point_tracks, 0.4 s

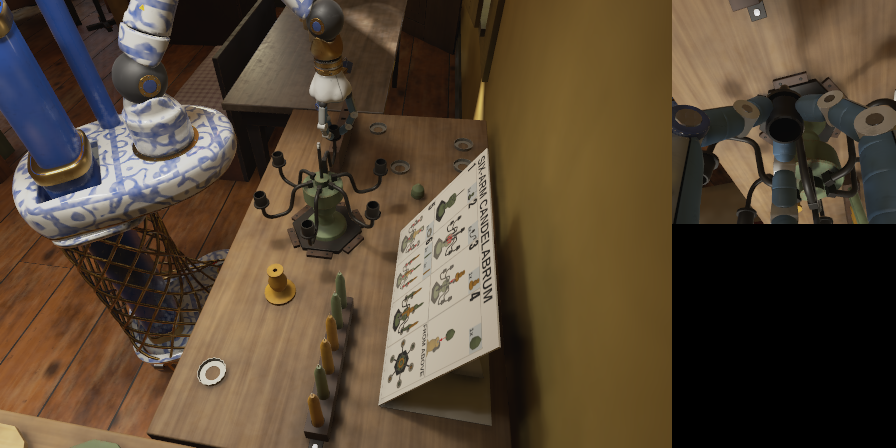R -6 -221 1036, 6 71 71, 56 56 -61, 20, tips 0 -17 144, 16 9 145, -15 9 145. Base. Camera 1551, -5 -69 -72
0: (328.9, 81.6, 0.951)
1: (327.8, 125.5, 1.048)
2: (337.2, 132.8, 1.024)
3: (0.000, -0.017, 0.144)
4: (0.016, 0.009, 0.145)
5: (-0.015, 0.009, 0.145)
base: (0.000, 0.000, 0.000)

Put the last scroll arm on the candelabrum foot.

0: (328.8, 84.6, 0.957)
1: (329.5, 129.5, 1.049)
2: (335.3, 134.0, 1.034)
3: (0.000, 0.002, 0.134)
4: (-0.010, -0.006, 0.127)
5: (0.013, -0.007, 0.123)
